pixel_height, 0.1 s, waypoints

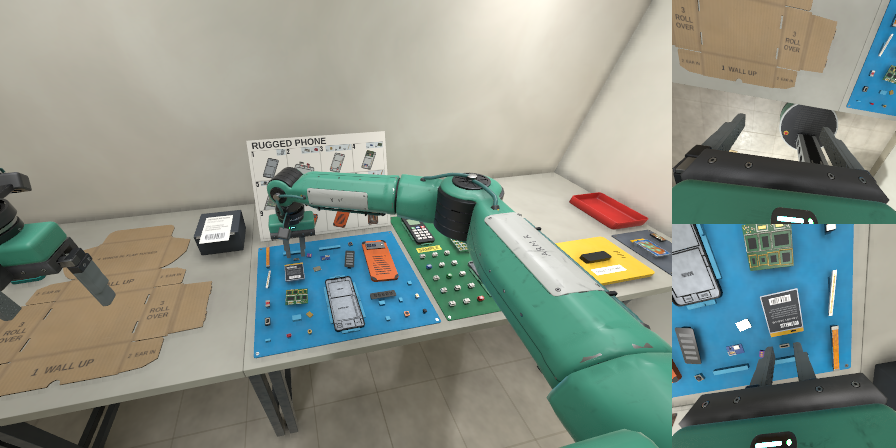R -111 520 525, 0 100 0, -99 0 -17, 28. L -389 318 221, 0 100 0, 98 0 19, 110. Base. Camera 554, 0 62 78, 100 0 0

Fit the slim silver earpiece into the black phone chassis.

R295253024501499500500 L056301236500500500500 B501500500
